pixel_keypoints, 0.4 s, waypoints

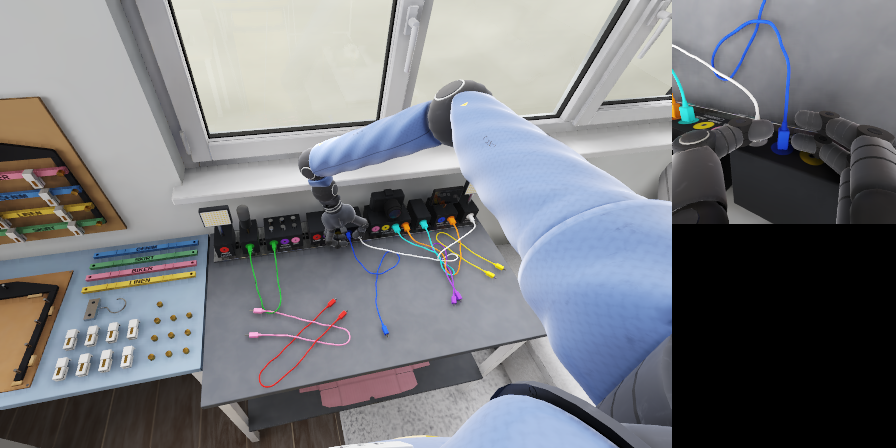R 50 55 1173, 32 61 73, -93 36 11, 22, tips 0 -24 159, 15 22 160, -15 20 160. Base. Head -16 49. Camera 960, 4 -66 -75

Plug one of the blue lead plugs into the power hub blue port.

R505494460522521464508530464t500499500i500502500m500504500 B500500500
